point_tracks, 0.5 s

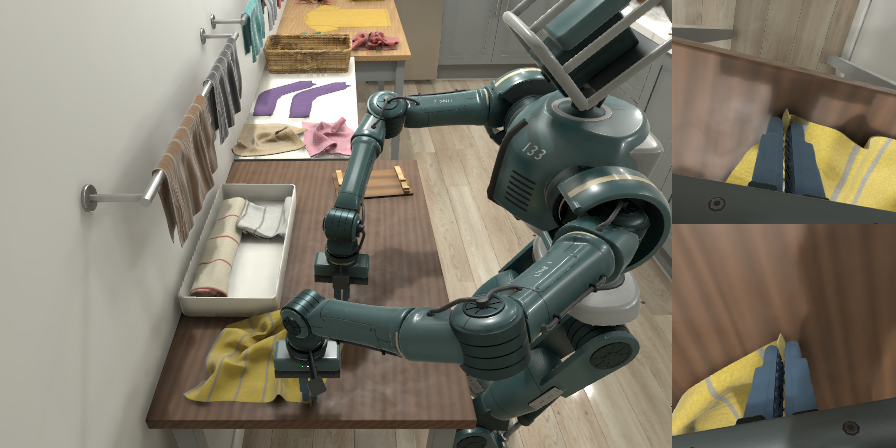R 13 168 1108, 1 80 60, 100 5 -7, 4. L -48 309 925, 1 80 60, -100 0 1, 4. Base. Camera 819, -2 -80 -61
0: (341.0, 258.5, 1.036)
1: (335.5, 299.5, 1.109)
2: (346.5, 300.2, 1.107)
10: (306.2, 348.9, 0.854)
11: (302.3, 391.9, 0.925)
12: (315.4, 391.9, 0.925)
base: (0.000, 0.000, 0.000)

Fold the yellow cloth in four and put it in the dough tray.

0: (343.4, 256.0, 1.033)
1: (339.1, 297.2, 1.106)
2: (348.2, 297.7, 1.105)
10: (309.1, 346.4, 0.850)
11: (306.7, 389.9, 0.922)
12: (317.6, 389.8, 0.921)
